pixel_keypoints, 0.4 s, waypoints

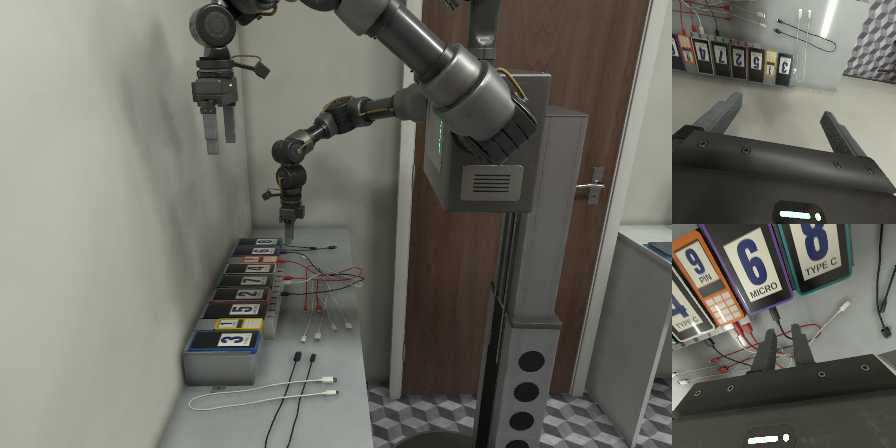R -152 46 1538, -7 93 37, 11 -36 93, 22. L -221 -160 918, 1 94 34, -6 34 -94, 110. Base. Camera 1502, 0 -94 -34

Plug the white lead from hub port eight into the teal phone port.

R472462533461511541468505537 L382280501377385501395368501 B500500500
